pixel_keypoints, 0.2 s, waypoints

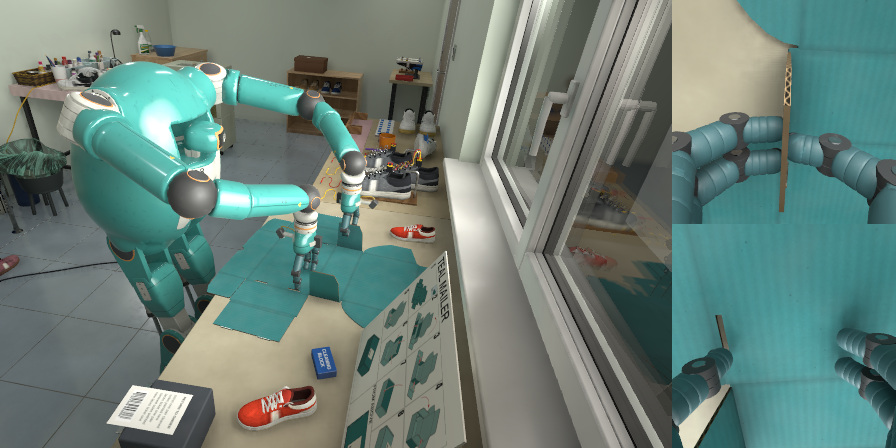R -89 140 1139, -6 87 49, 31 -45 84, 72, tips 0 -45 146, 12 44 147, -12 44 147. L 37 29 1288, -5 86 50, -29 47 -83, 0, tips 0 8 129, 12 -7 130, -12 -7 130. Base. Camera 1476, 6 -87 -49

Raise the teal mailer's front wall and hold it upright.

R466523506458593503471564509t500500500i500500500m500500500 L511461502508514502510509502t500499499i500501500m500501500 B500500500
